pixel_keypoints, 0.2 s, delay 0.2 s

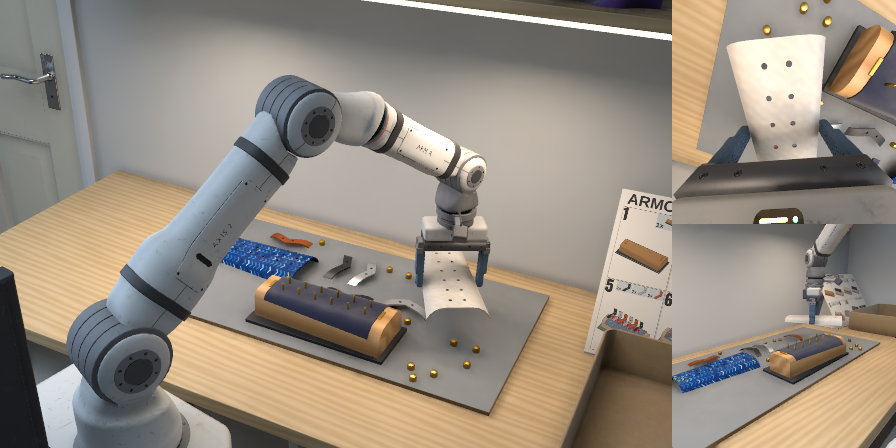R 208 101 1501, -2 87 49, -100 0 -4, 99. Camera 896, 1 -88 -47

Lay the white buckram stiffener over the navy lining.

R555496490574570507525594475
